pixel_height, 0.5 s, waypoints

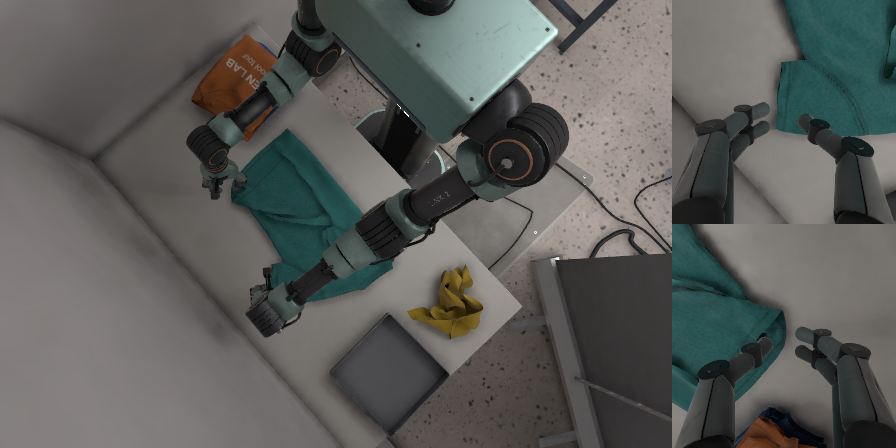R -286 1246 234, -4 98 -19, -100 -4 -1, 25, tips 0 -21 146, 12 21 146, -12 20 146. L -158 1251 -45, -7 98 18, 100 5 7, 31, tips 0 24 146, 12 -24 147, -12 -24 147. Base. Camera 1322, 0 99 10, 100 0 0

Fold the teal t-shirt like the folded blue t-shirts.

R229188034501500501501t500500500i500500500m500500500 L274289032499500499501t500500500i500500500m500500500 B500500500
